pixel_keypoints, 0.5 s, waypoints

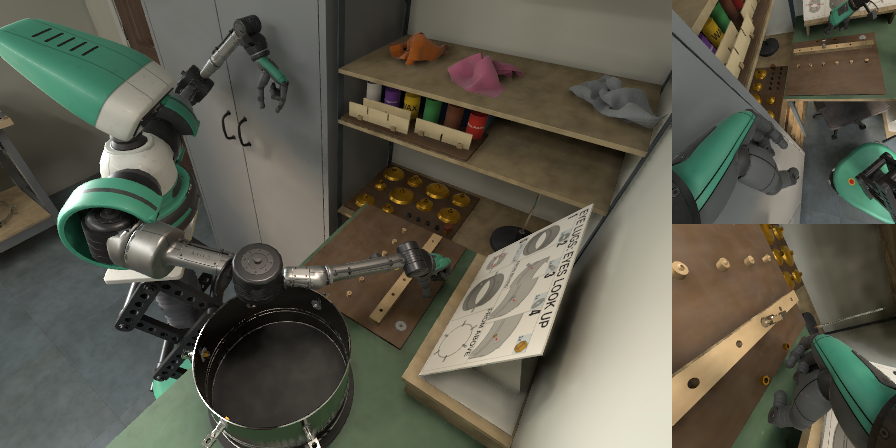R 257 167 980, 31 79 53, 42 -61 67, 20, tips 17 22 106, 17 71 108, 6 43 75, -10 41 66, -22 39 59. L -201 -361 1126, -26 85 46, -96 -25 -10, 18, tips 15 -24 125, 15 -70 126, 7 -43 74, -10 -40 66, -22 -39 60. Base. Camera 833, 0 -73 -68

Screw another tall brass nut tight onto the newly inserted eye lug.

R586543506593600508595586502t501504500i501496500m500500500r500500500l500500500 L441262500429322500439325500t500500500i500500500m500500500l500500500 B500500500
